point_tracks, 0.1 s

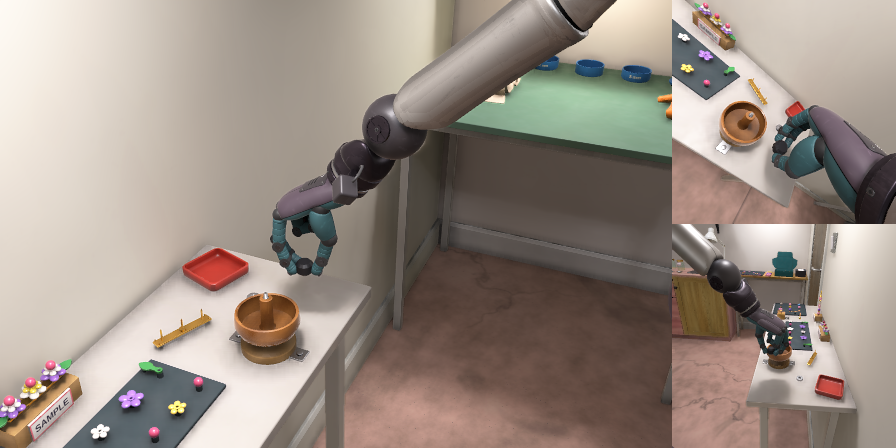R -43 53 980, 0 86 51, -94 -16 28, 15, tips 16 29 124, 24 60 125, 6 59 124, -10 43 56, -22 42 51. Camera 640, 0 -86 -51
0: (300.8, 183.1, 0.919)
1: (315.4, 265.0, 0.975)
2: (290.9, 260.3, 0.985)
3: (0.016, 0.029, 0.124)
4: (0.024, 0.060, 0.125)
5: (0.006, 0.059, 0.124)
6: (-0.010, 0.043, 0.056)
7: (-0.022, 0.042, 0.051)

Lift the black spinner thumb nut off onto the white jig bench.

0: (302.8, 212.4, 0.943)
1: (311.6, 290.1, 1.000)
2: (298.3, 286.6, 1.007)
3: (0.019, 0.050, 0.118)
4: (0.022, 0.047, 0.121)
5: (0.006, 0.052, 0.122)
6: (-0.010, 0.044, 0.056)
7: (-0.021, 0.042, 0.051)
